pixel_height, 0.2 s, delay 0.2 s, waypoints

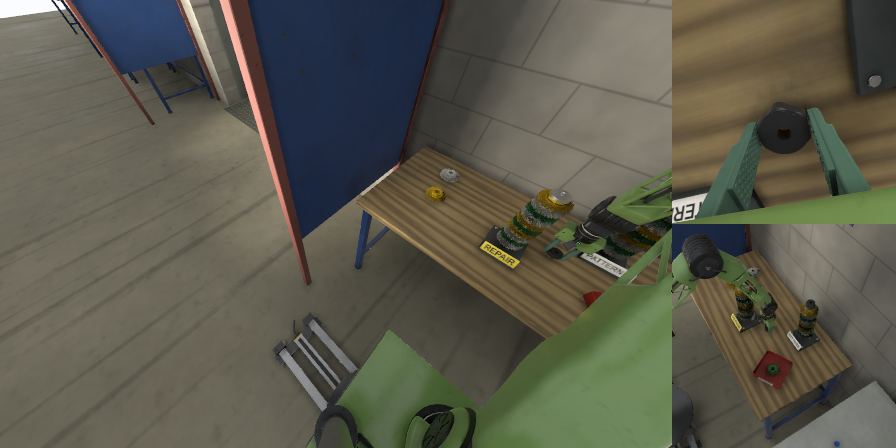R 846 771 422, 0 100 0, -68 0 74, 46. Base. Camera 801, 0 81 59, 100 0 0

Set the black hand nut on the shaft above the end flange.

R565238121500442500487 B500501500
